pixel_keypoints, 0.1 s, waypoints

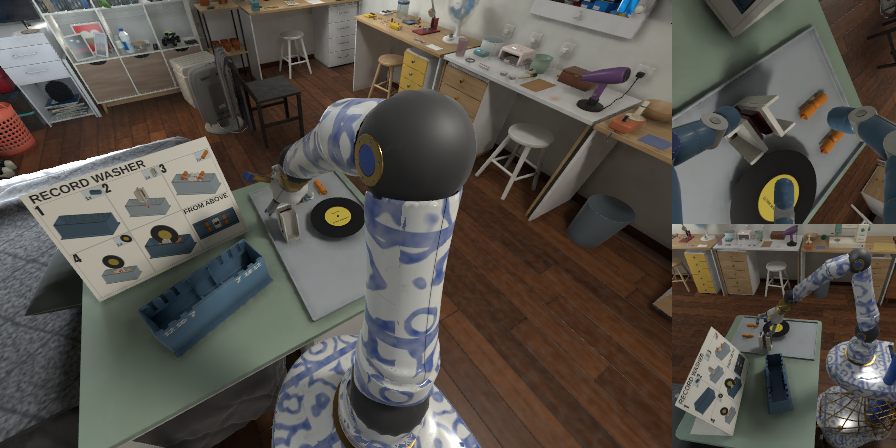R -140 -75 773, -28 15 95, 57 -77 29, 76, tips 0 -46 147, 40 23 147, -40 23 147. Base. Camera 704, 0 -66 -75

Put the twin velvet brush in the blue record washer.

R453437504437477503457440503t500505500i496497500m504497500 B500500500
